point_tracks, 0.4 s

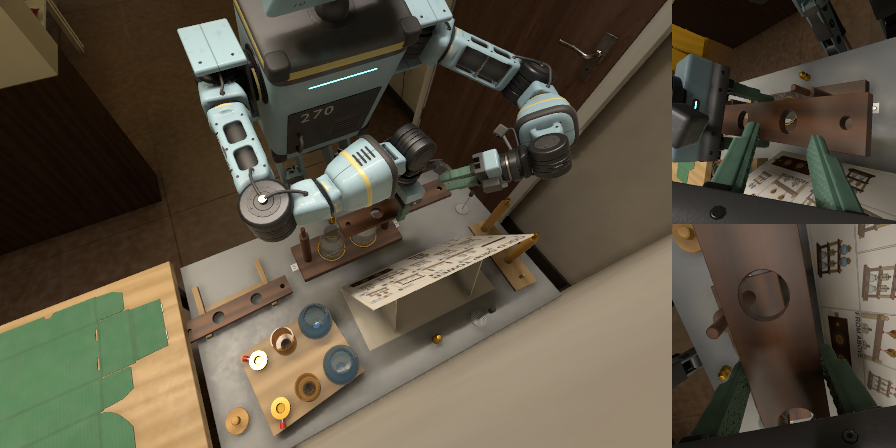R 150 -44 792, -1 53 85, 42 77 -47, 57. L 272 -102 749, -80 18 57, 60 27 76, 42. Base. Camera 1604, 0 -52 -86
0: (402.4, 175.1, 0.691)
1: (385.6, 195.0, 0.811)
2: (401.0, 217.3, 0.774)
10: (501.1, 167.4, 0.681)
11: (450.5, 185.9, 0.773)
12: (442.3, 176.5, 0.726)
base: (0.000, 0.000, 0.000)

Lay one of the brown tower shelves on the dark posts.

0: (386.6, 174.9, 0.691)
1: (372.8, 196.1, 0.809)
2: (385.7, 215.5, 0.777)
10: (501.2, 167.4, 0.681)
11: (450.5, 185.9, 0.773)
12: (442.4, 176.4, 0.726)
